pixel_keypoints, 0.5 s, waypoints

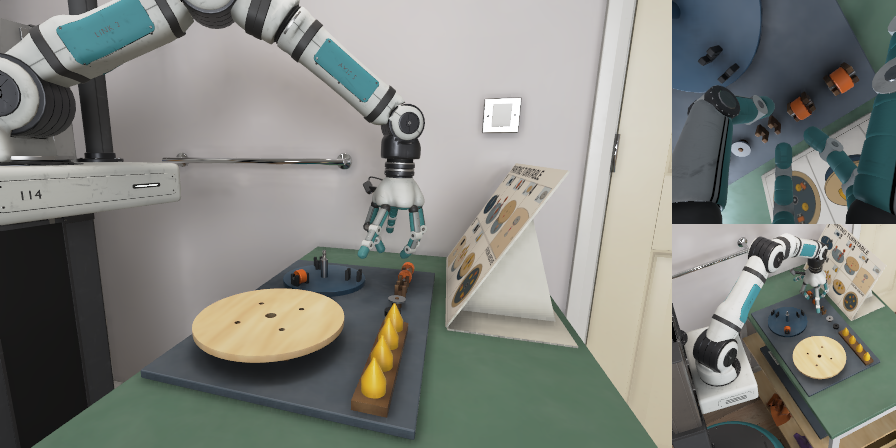R 124 51 758, -2 98 21, 93 10 -35, 41, tips 0 -28 146, 113 -37 129, 17 23 146, -17 23 147, -113 -37 129. Base. Camera 288, 0 -98 -19

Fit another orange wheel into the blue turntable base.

R571468513552550509584554511t500500500i499501500m500500500r500500500l501501500
